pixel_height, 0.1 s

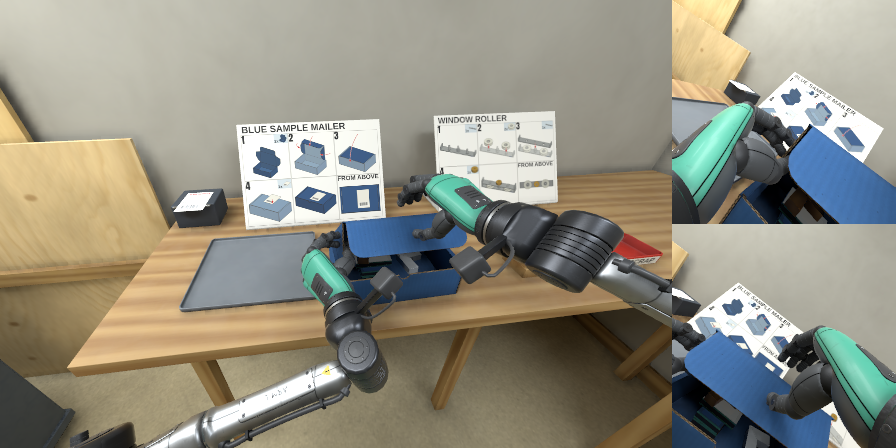R 129 233 386, -29 72 62, -30 -69 66, 44, tips 14 17 125, 21 76 126, 3 76 125, -13 76 122, -27 79 110. L 4 296 393, 32 16 93, 89 29 -35, 5, tips 16 -35 124, 25 -58 126, 6 -53 124, -10 -43 56, -22 -42 51. Base. Head 5 24. Camera 423, -1 54 84, 100 1 0

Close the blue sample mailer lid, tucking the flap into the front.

R407217181498499498501t500500500i500499500m500499500r500500500l500500500 L339243125500501501495t496491497i498509497m500501500r499500500l501500500 B500500500 E499500
